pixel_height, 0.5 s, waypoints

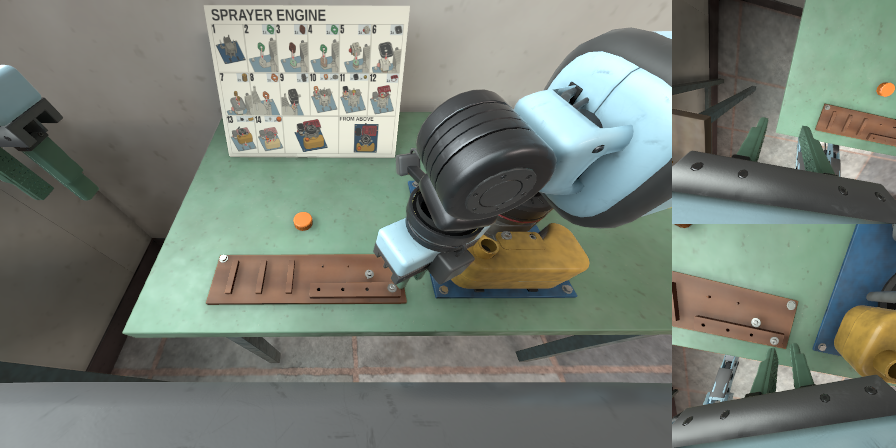R 103 328 146, 0 100 0, 90 0 44, 19. L -320 209 201, -1 100 0, 100 1 0, 44. Base. Head 0 54. Camera 397, 0 81 58, 100 0 0

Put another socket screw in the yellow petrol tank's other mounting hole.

R397280057500492500500 L059186187
